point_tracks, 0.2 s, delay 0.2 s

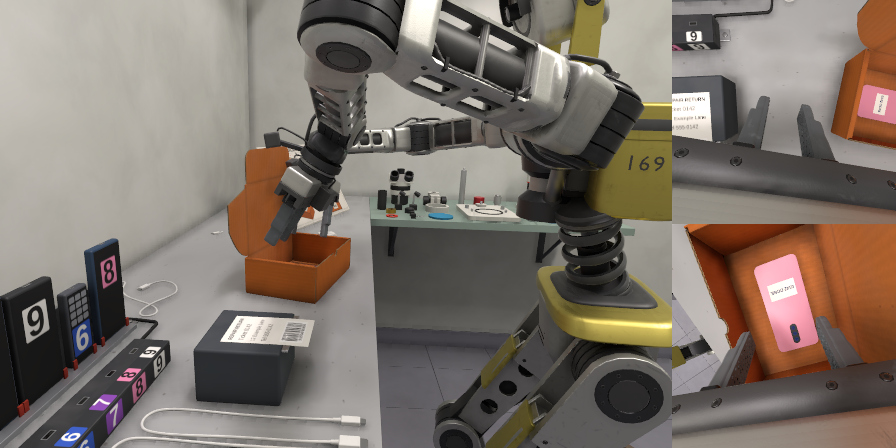R -64 15 997, -14 99 -10, -92 -9 39, 68. L -96 18 721, -50 82 28, 31 -13 94, 32. Base. Camera 354, 2 -97 -23
0: (314.8, 178.5, 1.009)
1: (324.7, 231.2, 0.980)
2: (290.4, 227.5, 1.014)
10: (312.8, 172.6, 0.688)
11: (284.1, 231.4, 0.746)
12: (270.4, 236.3, 0.697)
base: (0.000, 0.000, 0.000)

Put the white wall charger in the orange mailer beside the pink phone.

0: (328.7, 168.9, 1.080)
1: (338.1, 218.2, 1.055)
2: (309.9, 215.4, 1.106)
10: (312.9, 172.4, 0.688)
11: (284.2, 231.3, 0.746)
12: (270.6, 236.2, 0.697)
